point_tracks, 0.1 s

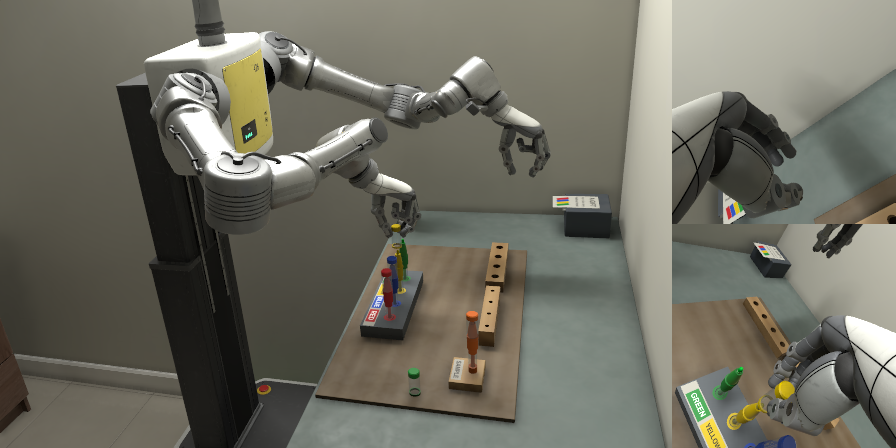R 128 13 1379, 10 90 42, 97 -18 18, 11, tips 16 36 134, 27 63 135, 6 64 135, -11 47 60. L 421 -124 1448, 10 90 42, -95 -3 30, 28, tips 15 -29 134, 26 -72 136, 7 -73 135, -11 -44 71. Camera 793, -10 -90 -42
0: (391.3, 176.8, 1.329)
1: (387.7, 230.3, 1.376)
2: (401.5, 227.6, 1.382)
3: (0.016, 0.036, 0.134)
4: (0.027, 0.063, 0.135)
5: (0.006, 0.064, 0.135)
6: (-0.011, 0.047, 0.060)
10: (522.9, 116.2, 1.398)
11: (510.6, 167.9, 1.455)
12: (532.6, 168.1, 1.441)
13: (0.015, -0.029, 0.134)
14: (0.026, -0.072, 0.136)
15: (0.007, -0.073, 0.135)
16: (-0.011, -0.044, 0.071)

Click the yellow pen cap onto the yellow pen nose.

0: (391.2, 177.1, 1.330)
1: (390.1, 230.1, 1.378)
2: (398.9, 228.4, 1.382)
3: (0.016, 0.060, 0.125)
4: (0.023, 0.048, 0.130)
5: (0.006, 0.053, 0.130)
10: (522.8, 116.2, 1.398)
11: (510.6, 167.9, 1.455)
12: (532.6, 168.1, 1.441)
13: (0.015, -0.028, 0.134)
15: (0.007, -0.072, 0.135)
